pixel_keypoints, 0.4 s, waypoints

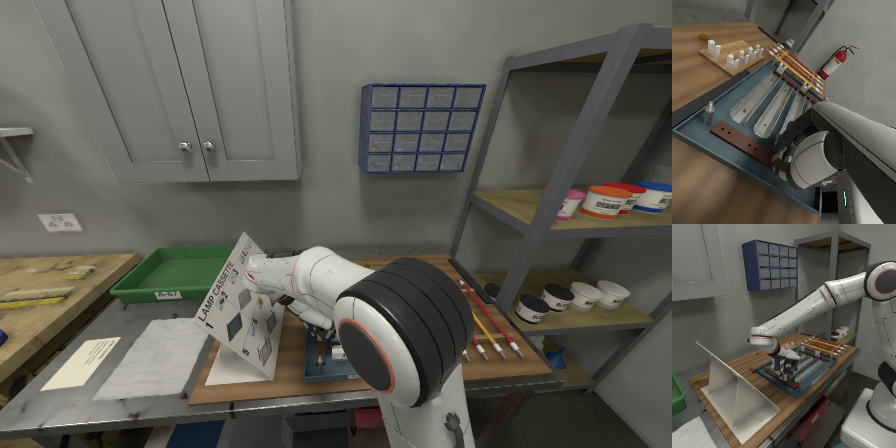R -48 333 698, -1 88 47, 100 -2 7, 9, tips 21 50 176, 34 80 177, 7 81 177, -14 61 79, -31 59 72. Base. Head -5 28. Camera 681, 0 -89 -46

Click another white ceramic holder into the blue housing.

R483619505481660505487659504t505536485i496482493m500483492r500500500l501500500 B500500500
